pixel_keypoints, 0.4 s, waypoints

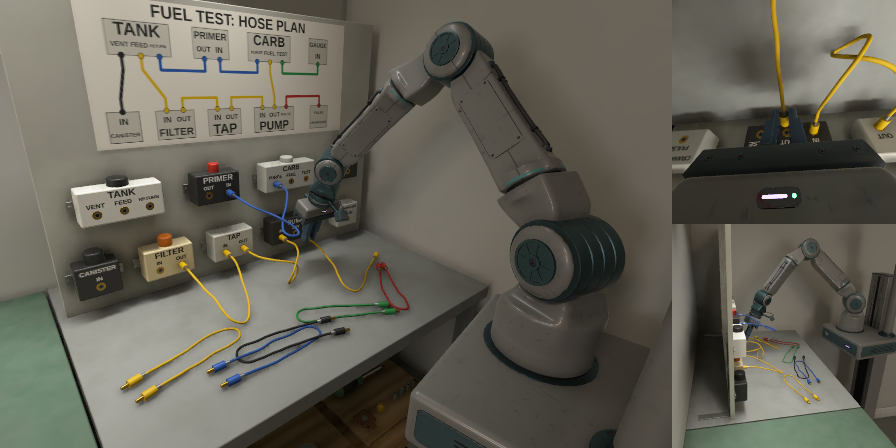R -73 32 1055, -29 74 61, -75 22 -62, 12. Camera 509, 4 -93 -37

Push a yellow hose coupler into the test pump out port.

R480465508472515504466517511
